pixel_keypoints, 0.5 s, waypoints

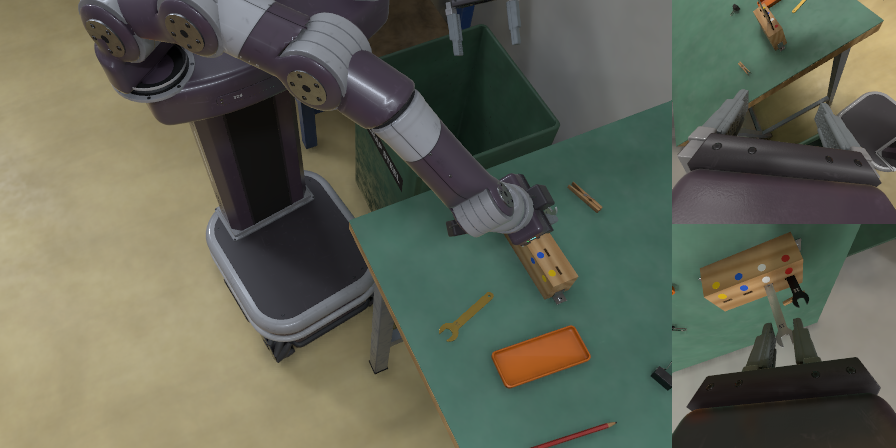R 324 -20 989, 60 1 80, -38 -88 30, 27. L 272 -327 1137, 16 97 17, -88 6 47, 94. Camera 1005, -3 -49 -87

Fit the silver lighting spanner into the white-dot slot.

R670490524702501526696485518 L640135500618239500680221500
